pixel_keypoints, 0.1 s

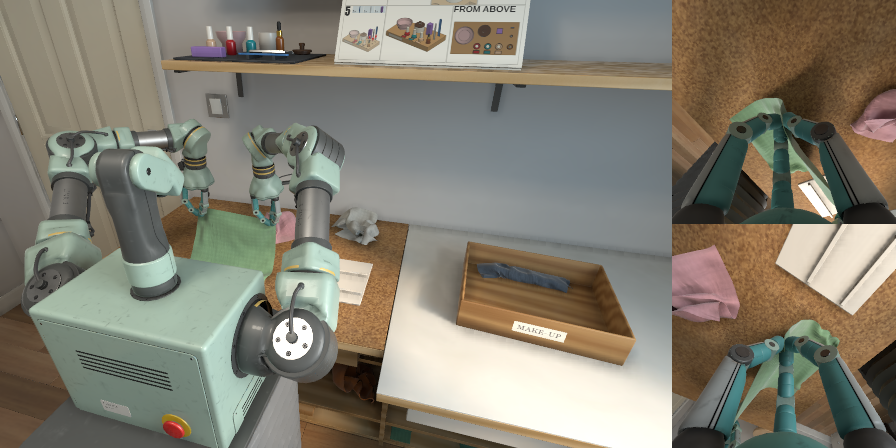R -191 -12 1091, 2 83 56, -26 55 -80, 0, tips 0 -7 147, 6 5 148, -5 6 147. L -419 -42 1144, -11 84 53, 26 -49 83, 0, tips 0 5 148, 5 -7 147, -6 -8 148. Base. Camera 666, 1 -88 -47

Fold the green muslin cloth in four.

R432442520440490524436497518t500514493i485490489m515488489 L364429518371476523366483517t500485492i487511490m516514489 B500500500
